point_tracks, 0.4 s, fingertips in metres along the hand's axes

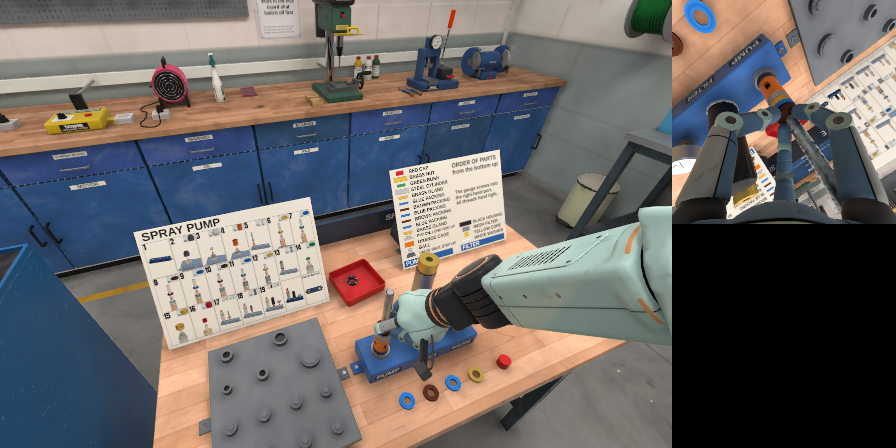R 109 206 597, -38 47 80, -66 -74 12, 16, tips 0 -13 145, 16 10 147, -14 9 146. Base. Camera 670, 0 -78 -62
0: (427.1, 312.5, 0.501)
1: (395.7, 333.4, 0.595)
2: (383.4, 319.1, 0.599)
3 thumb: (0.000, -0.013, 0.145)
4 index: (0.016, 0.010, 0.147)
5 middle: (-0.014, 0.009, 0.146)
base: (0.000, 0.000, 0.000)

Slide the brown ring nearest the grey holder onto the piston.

0: (424.8, 316.0, 0.509)
1: (392.0, 333.8, 0.603)
2: (384.8, 325.6, 0.606)
3 thumb: (0.000, -0.012, 0.144)
4 index: (0.008, 0.005, 0.144)
5 middle: (-0.007, 0.004, 0.143)
